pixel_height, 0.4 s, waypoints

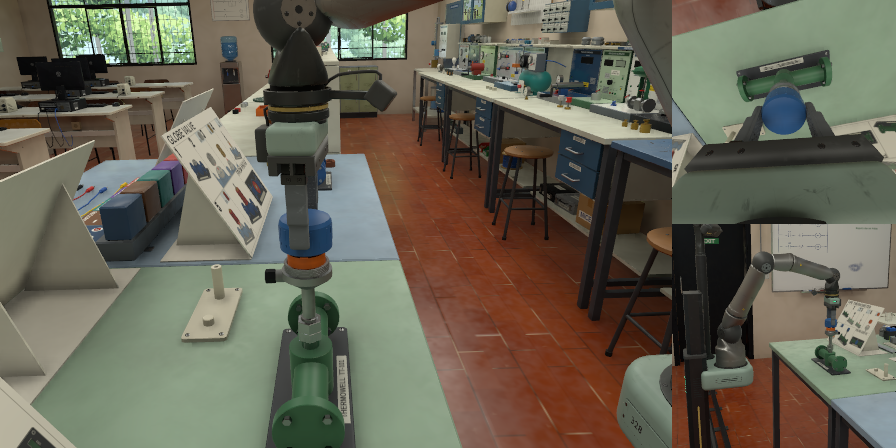R -40 197 513, 0 100 0, -10 0 -99, 59. Camera 428, -1 36 93, 100 2 0

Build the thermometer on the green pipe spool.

R304235219500500500488
